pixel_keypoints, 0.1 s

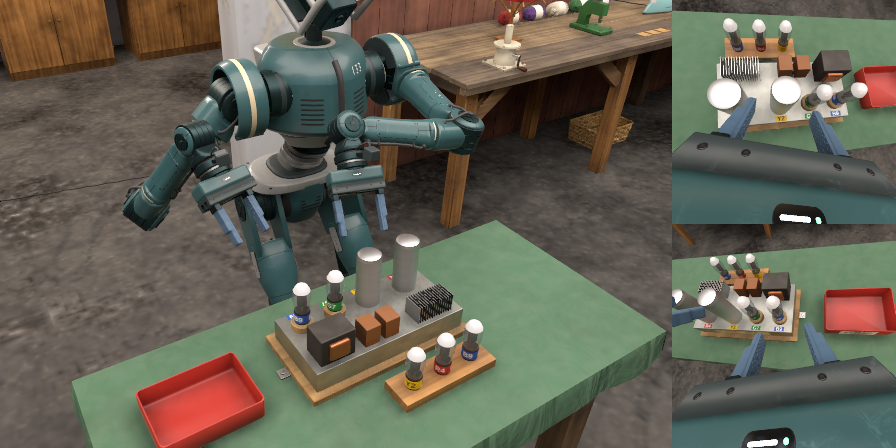R -163 15 1134, 51 86 -2, -69 39 -61, 55. L 55 8 1206, 17 98 -9, -96 15 -22, 75. Base. Camera 879, 1 -84 -55

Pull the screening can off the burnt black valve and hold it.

R382430500 L516419499503511499548500499 B500500500
